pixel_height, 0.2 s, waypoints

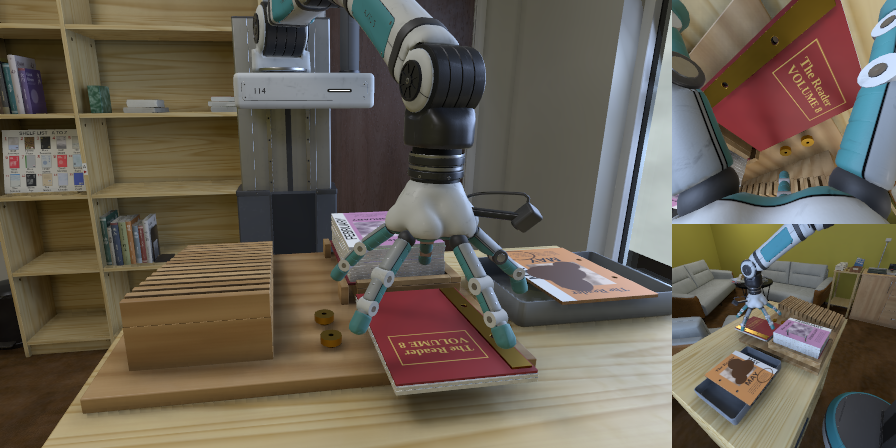R 106 228 475, -2 100 0, -99 -2 -14, 158, tips 0 -117 127, 113 -37 129, 70 96 129, -69 96 129, -113 -37 129. Base. Camera 303, 0 26 96, 100 1 0

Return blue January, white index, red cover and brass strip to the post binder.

R426303075500500500500t500500500i500500500m500501500r500500500l500501500 B500500500
